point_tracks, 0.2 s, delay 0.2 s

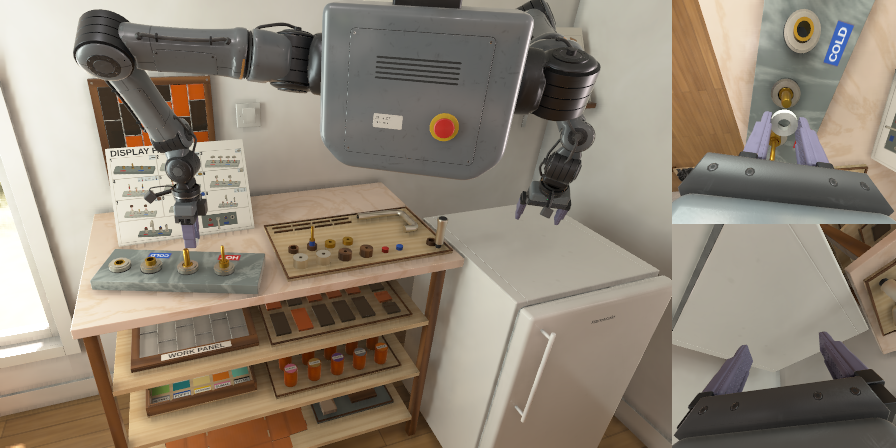R 570 -23 1293, 7 56 83, -97 -15 18, 94. L -384 40 1220, -4 88 48, -6 -48 87, 35. Base. Camera 766, 4 -88 -48
0: (550.1, 188.6, 1.194)
1: (558.0, 218.0, 1.282)
2: (515.5, 212.1, 1.303)
10: (186.2, 197.5, 1.162)
11: (193.3, 232.9, 1.244)
12: (189.0, 243.5, 1.196)
base: (0.000, 0.000, 0.000)

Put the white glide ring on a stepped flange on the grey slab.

10: (178.6, 202.2, 1.167)
11: (186.1, 238.2, 1.244)
12: (182.3, 246.9, 1.205)
